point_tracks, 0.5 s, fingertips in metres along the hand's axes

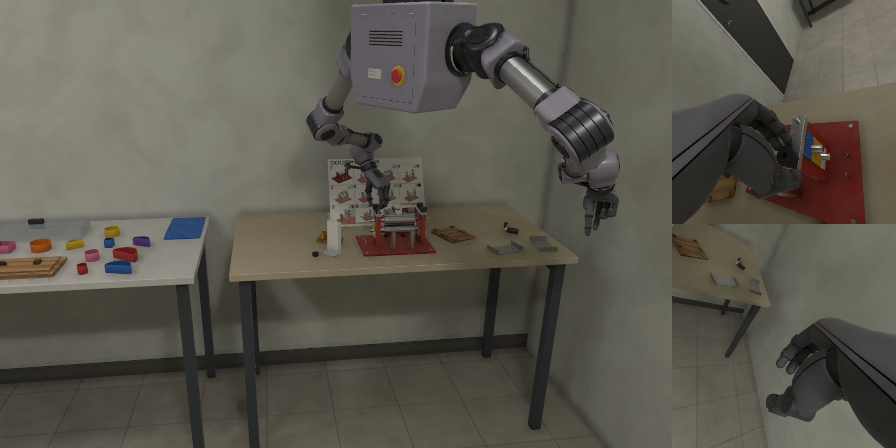R 680 9 1479, 0 94 34, 55 -28 79, 36, tips 15 21 125, 23 72 126, 5 72 125, -11 40 66, -27 38 59. L 155 -75 2151, -1 94 35, -68 -26 69, 34, tips 15 -22 124, 23 -72 125, 5 -72 125, -11 -41 62, -27 -38 56. Base. Camera 822, 0 -94 -34
0: (596.2, 183.2, 1.438)
1: (586.9, 229.5, 1.457)
2: (590.8, 223.4, 1.501)
3 thumb: (0.015, 0.021, 0.125)
4 index: (0.023, 0.072, 0.126)
5 middle: (0.005, 0.072, 0.125)
6 ring: (-0.011, 0.040, 0.066)
7 little: (-0.027, 0.038, 0.059)
10: (375.9, 174.0, 2.110)
11: (369.6, 202.2, 2.170)
12: (379.8, 205.5, 2.133)
13 thumb: (0.015, -0.022, 0.124)
14 index: (0.023, -0.072, 0.125)
15 middle: (0.005, -0.072, 0.125)
16 ring: (-0.011, -0.041, 0.062)
17 little: (-0.027, -0.038, 0.056)
base: (0.000, 0.000, 0.000)

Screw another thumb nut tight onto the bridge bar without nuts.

0: (596.2, 183.2, 1.438)
1: (587.0, 229.5, 1.457)
2: (590.8, 223.5, 1.501)
6 ring: (-0.012, 0.040, 0.066)
10: (375.7, 174.2, 2.110)
11: (368.0, 204.6, 2.144)
12: (381.6, 203.7, 2.156)
16 ring: (-0.012, -0.040, 0.065)
17 little: (-0.027, -0.038, 0.060)
